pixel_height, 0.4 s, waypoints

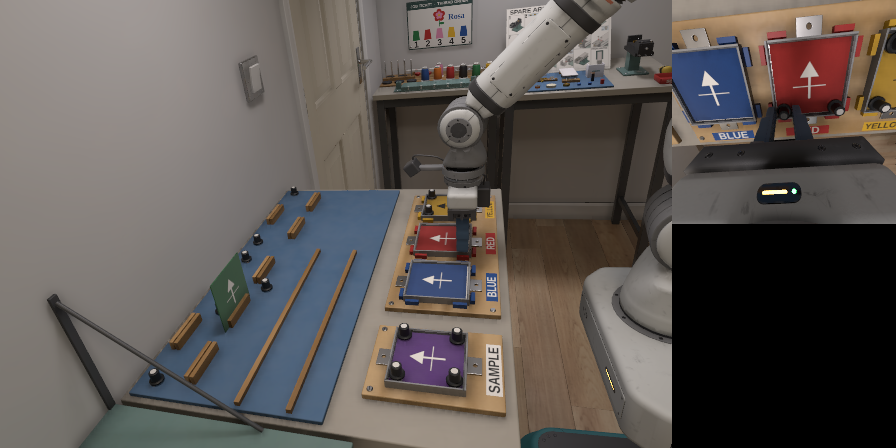R 173 468 725, 0 100 0, 26 0 96, 23. Base. Camera 506, -7 48 87, 99 13 0

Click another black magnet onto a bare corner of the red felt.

R460236045500500500509 B500500500
